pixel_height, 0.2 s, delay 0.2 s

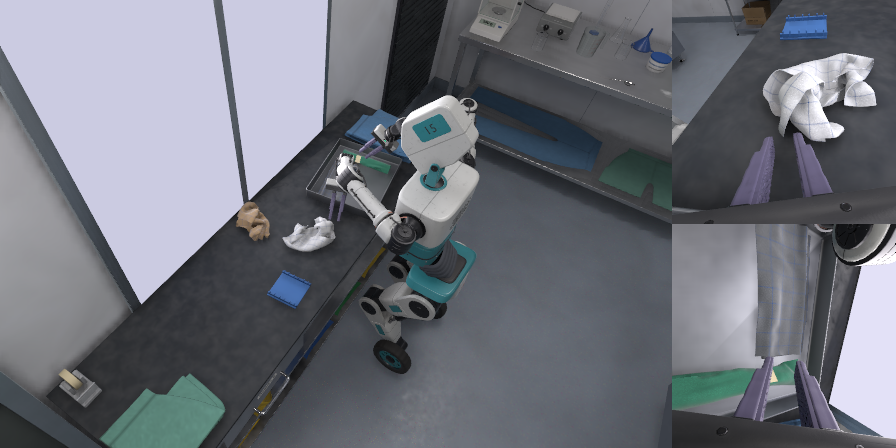R 220 1512 1647, -56 81 18, -72 -59 36, 30. L 84 1612 1326, -16 66 -74, -98 0 21, 27. Base. Camera 1639, 4 78 62, 100 -6 0

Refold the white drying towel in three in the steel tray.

R364152127500500500500 L333220024500503500500
